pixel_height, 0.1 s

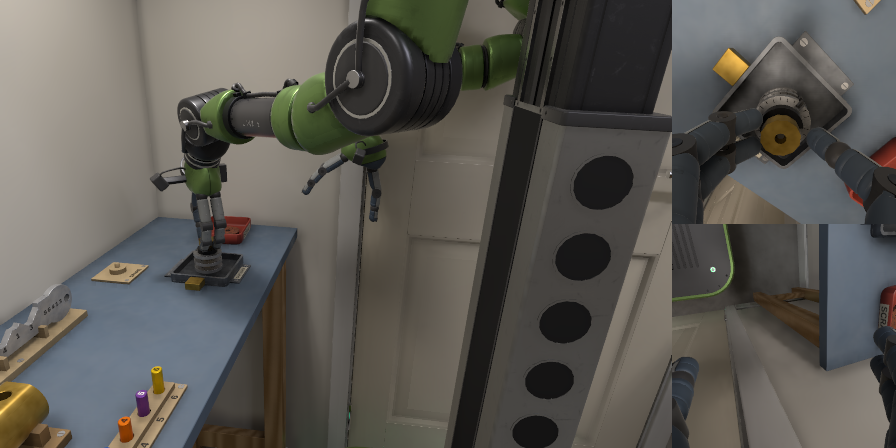R 23 273 850, -34 94 3, -93 -35 9, 126, tips 0 -75 146, 12 74 147, -12 74 147. L -223 315 731, 0 100 -1, -53 1 85, 33, tips 0 26 146, 12 -24 147, -12 -25 147. Base. Camera 385, 2 36 93, 100 -4 0

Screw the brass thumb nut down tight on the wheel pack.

R340200112i500500500m500500500 L206236069500502500491t500495500i500506500m500505500
